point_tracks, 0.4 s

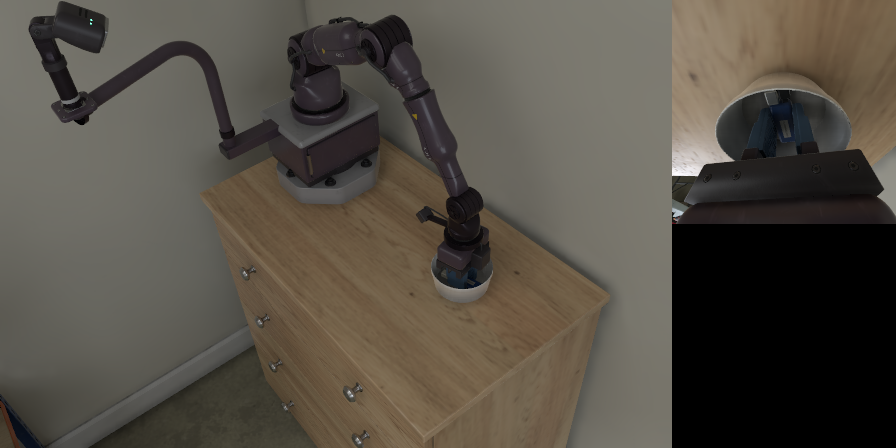R 239 99 1250, 11 72 68, 65 -57 50, 23. Camera 969, -11 -72 -68
0: (462.7, 229.8, 1.168)
1: (454.9, 282.2, 1.239)
2: (467.5, 268.5, 1.261)

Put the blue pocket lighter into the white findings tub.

0: (462.7, 229.8, 1.168)
1: (452.1, 285.4, 1.234)
2: (470.3, 265.5, 1.265)
